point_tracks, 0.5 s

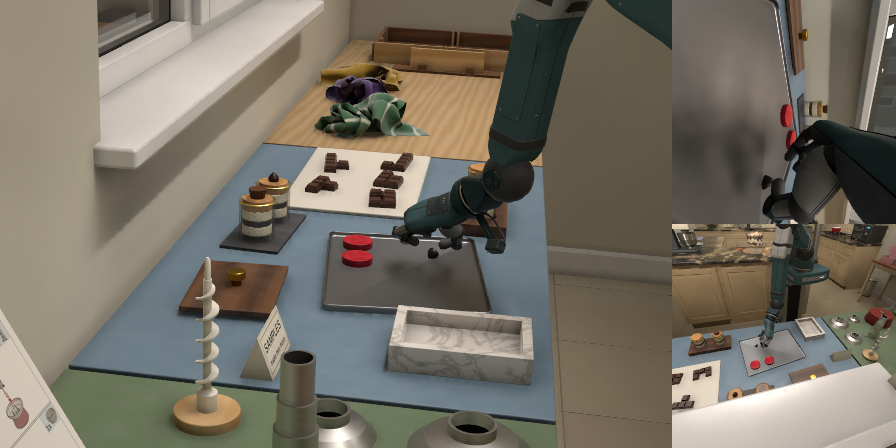R 151 35 1820, 7 49 87, -99 -9 13, 18, tips 17 24 106, 17 70 107, 6 44 74. Camera 1439, 4 -94 -33
0: (428.1, 207.5, 1.716)
1: (439.6, 245.7, 1.818)
2: (416.5, 243.5, 1.823)
3: (0.017, 0.024, 0.106)
4: (0.017, 0.070, 0.107)
5: (0.006, 0.044, 0.074)

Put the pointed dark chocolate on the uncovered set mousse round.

0: (428.1, 205.3, 1.725)
1: (441.0, 246.0, 1.824)
2: (417.9, 243.6, 1.830)
